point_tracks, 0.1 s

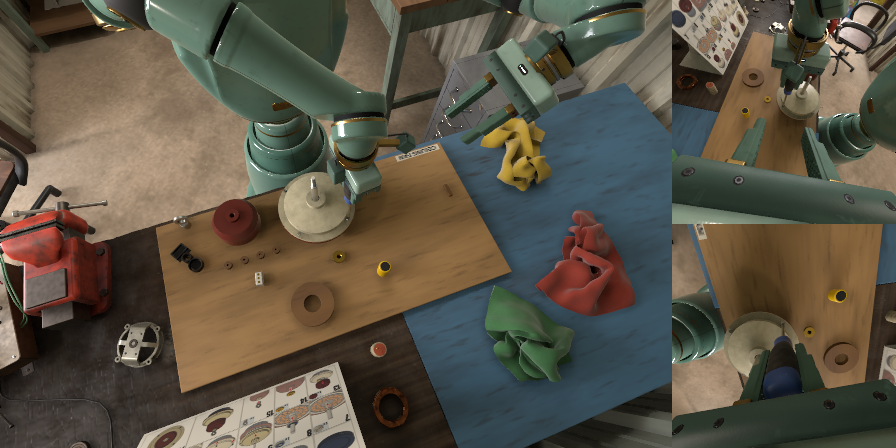R 31 -67 655, 0 38 93, 41 84 -34, 29. L 207 -164 545, -68 48 56, -33 -88 35, 45. Base. Camera 801, 0 -38 -93
0: (354.2, 154.4, 0.544)
1: (345.6, 179.2, 0.663)
2: (356.3, 199.2, 0.646)
10: (535.3, 68.5, 0.478)
11: (452.1, 107.6, 0.557)
12: (470.5, 138.3, 0.533)
base: (0.000, 0.000, 0.000)

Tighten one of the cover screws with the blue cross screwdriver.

0: (353.7, 152.0, 0.540)
1: (343.5, 180.8, 0.656)
2: (357.3, 193.7, 0.646)
10: (535.1, 68.0, 0.477)
11: (451.9, 107.3, 0.556)
12: (470.3, 137.9, 0.533)
